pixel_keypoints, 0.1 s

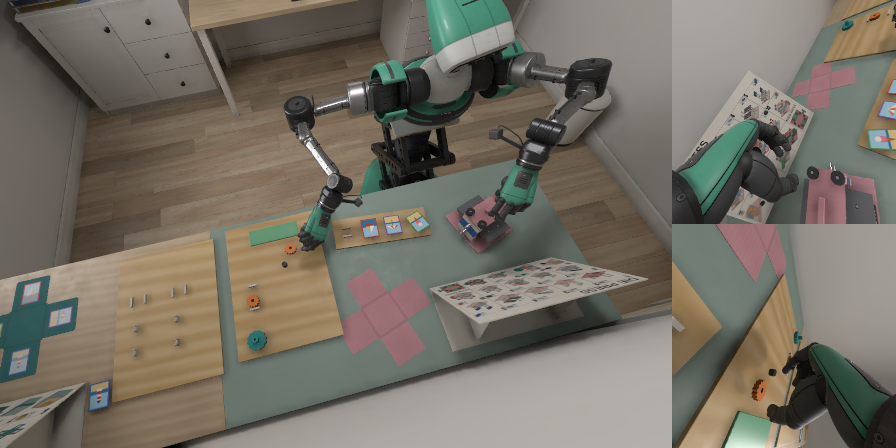R -102 46 1026, -66 34 67, 4 91 -42, 33, tips 15 13 124, 15 80 126, 6 43 74, -9 40 66, -21 39 59. L 446 -48 886, 4 43 90, 38 -84 39, 34, tips 16 -22 124, 24 -71 125, 6 -71 125, -10 -40 66, -21 -39 60. Base. Camera 1021, -4 -43 -90

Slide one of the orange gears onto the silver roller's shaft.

R485508516460516506460535510t500500500i500500500m500500500r500500500l500500500 L679437500660463498657483502t500500500i500500500m500500500r500500500l500500499 B500500500
